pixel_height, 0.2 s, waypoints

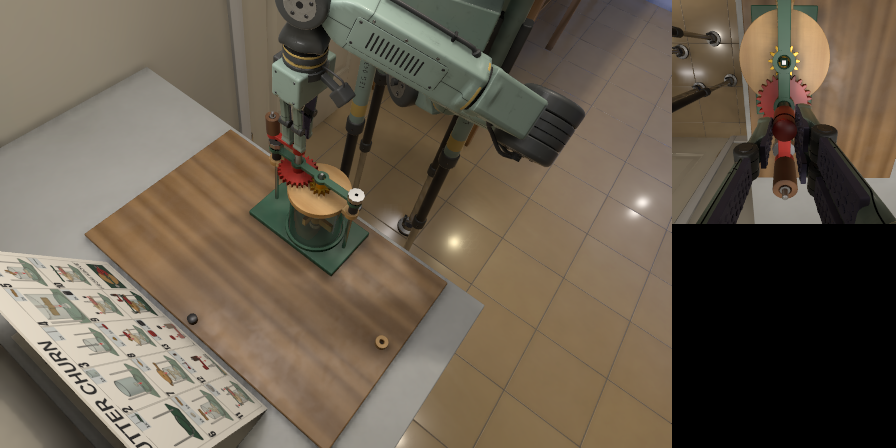R 0 546 531, 0 100 0, -62 0 -79, 20. Base. Camera 807, 9 84 54, 99 -11 0

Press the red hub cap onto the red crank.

R299134256500500500491 B500500500
